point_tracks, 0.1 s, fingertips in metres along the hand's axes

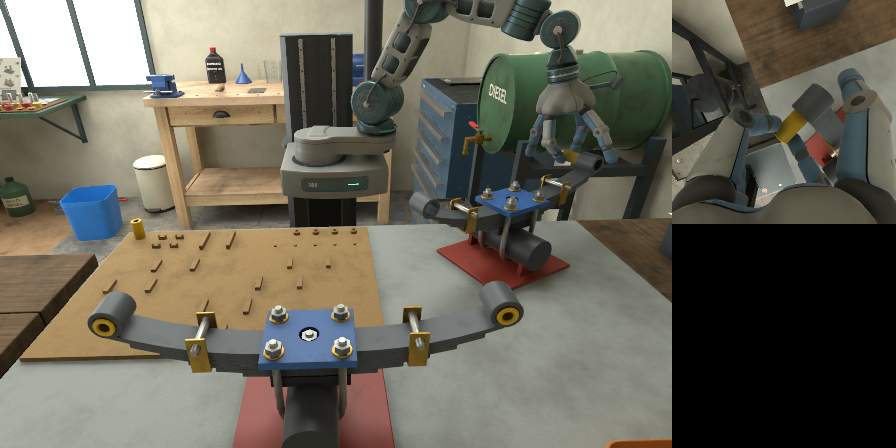R 518 -157 925, 24 91 33, -88 35 -33, 17, tips 0 -17 156, 97 0 155, 0 18 156, -100 0 155. Base. Camera 487, -2 -89 -46
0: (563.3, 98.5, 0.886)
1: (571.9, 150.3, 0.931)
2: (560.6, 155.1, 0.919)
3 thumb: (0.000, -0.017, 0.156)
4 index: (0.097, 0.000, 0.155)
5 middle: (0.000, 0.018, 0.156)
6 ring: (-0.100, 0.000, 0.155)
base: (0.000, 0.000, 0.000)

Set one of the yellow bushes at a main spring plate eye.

0: (563.2, 98.7, 0.885)
1: (572.6, 150.4, 0.931)
2: (560.2, 155.6, 0.918)
3 thumb: (0.000, -0.020, 0.156)
4 index: (0.098, 0.000, 0.155)
5 middle: (0.000, 0.021, 0.156)
